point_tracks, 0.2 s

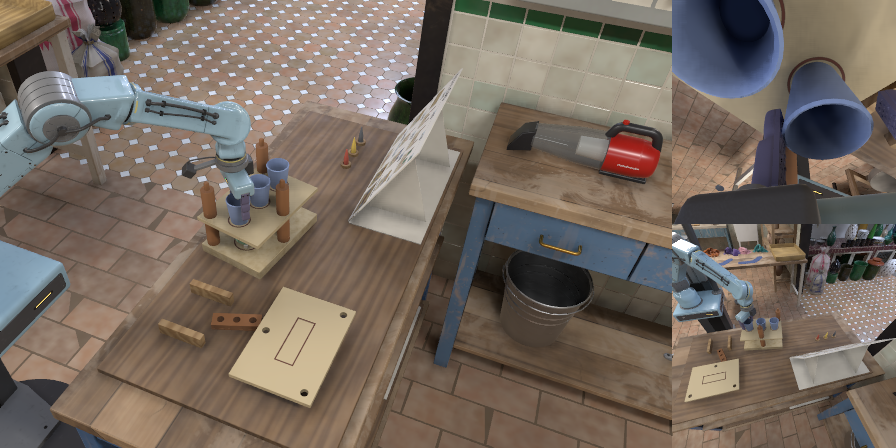R -226 -64 1342, -5 72 69, 45 64 -63, 63. Base. Camera 1049, 4 -73 -68
0: (230.0, 151.1, 1.259)
1: (227.6, 183.0, 1.368)
2: (240.2, 205.7, 1.316)
base: (0.000, 0.000, 0.000)

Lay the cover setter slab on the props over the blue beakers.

0: (228.3, 140.0, 1.243)
1: (226.1, 173.7, 1.352)
2: (239.7, 195.7, 1.300)
